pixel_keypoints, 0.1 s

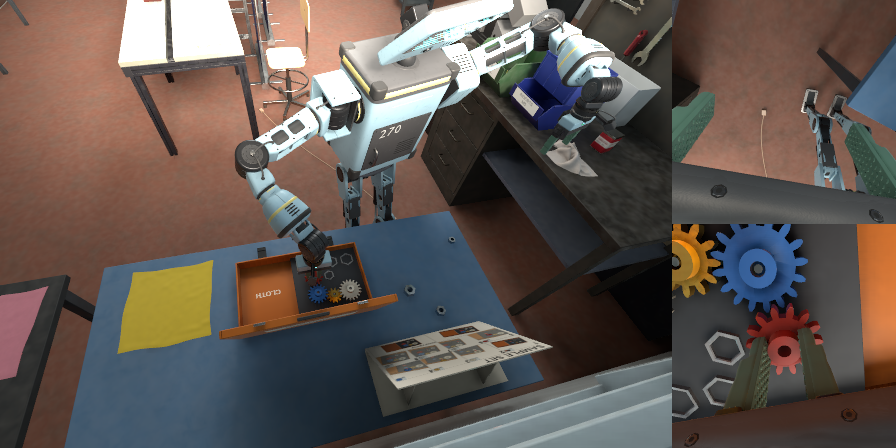R -79 181 1070, -6 58 81, -97 15 -18, 25. L 772 -276 1061, -5 58 81, -88 36 -31, 110. Base. Camera 1041, 5 -58 -81

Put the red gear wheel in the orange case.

R477552508482575506473577508 L741337500 B500500500
